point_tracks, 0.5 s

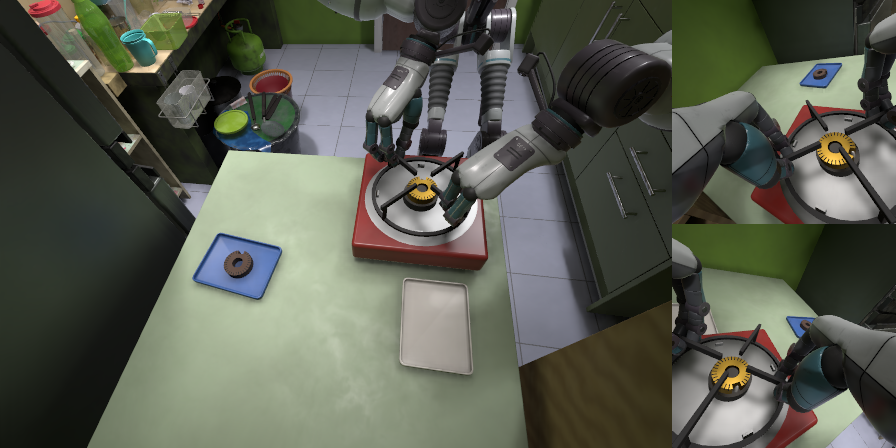R 118 -140 643, 14 69 71, -82 48 -31, 1, tips 22 47 153, 30 68 155, 6 68 154. L 213 -33 562, -7 45 89, 82 -49 31, 1, tips 22 -47 153, 30 -68 154, 6 -68 154. Camera 602, -9 -54 -84
0: (393.6, 95.1, 0.557)
1: (397.7, 151.3, 0.646)
2: (389.9, 155.5, 0.639)
3: (0.022, 0.047, 0.153)
4: (0.030, 0.068, 0.155)
5: (0.006, 0.068, 0.154)
10: (491.0, 162.0, 0.456)
11: (460.4, 201.7, 0.566)
12: (452.2, 207.2, 0.559)
13: (0.022, -0.047, 0.153)
14: (0.030, -0.068, 0.154)
15: (0.006, -0.068, 0.154)

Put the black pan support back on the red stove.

0: (393.2, 100.6, 0.567)
1: (397.2, 155.2, 0.656)
2: (389.7, 159.2, 0.650)
3: (0.022, 0.046, 0.153)
4: (0.030, 0.069, 0.155)
5: (0.006, 0.069, 0.154)
10: (488.4, 167.8, 0.465)
11: (458.7, 205.7, 0.575)
12: (450.9, 211.0, 0.569)
13: (0.022, -0.046, 0.153)
14: (0.030, -0.069, 0.154)
15: (0.006, -0.069, 0.154)
